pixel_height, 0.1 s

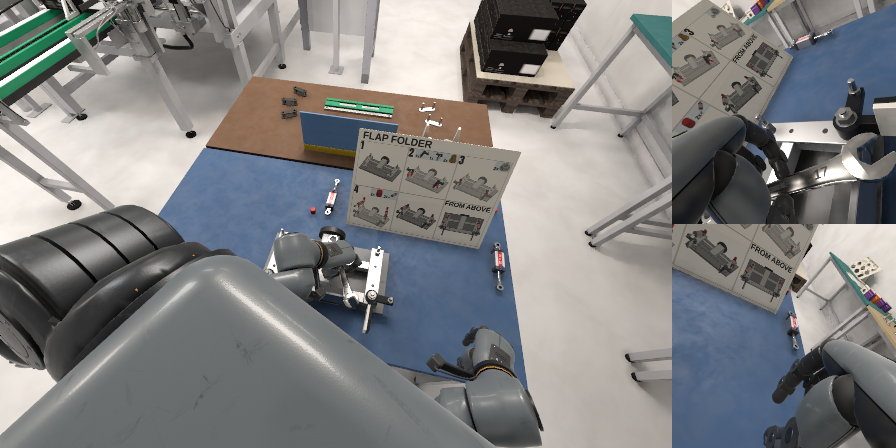R 275 617 67, 1 100 0, 65 0 76, 12, tips 17 27 124, 25 66 125, 6 44 74, -13 40 67. L 17 672 270, 2 100 -2, -84 1 -54, 5, tips 17 -30 107, 25 -58 109, 6 -45 63, -13 -42 57. Base. Head 36 58. Camera 745, 0 85 53, 100 0 0

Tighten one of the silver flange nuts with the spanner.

R466352128500500500499t500500500i500500499m500500499r500500499 L341268091500500500495t502494498i500505497m500500500r500500500 B500500500
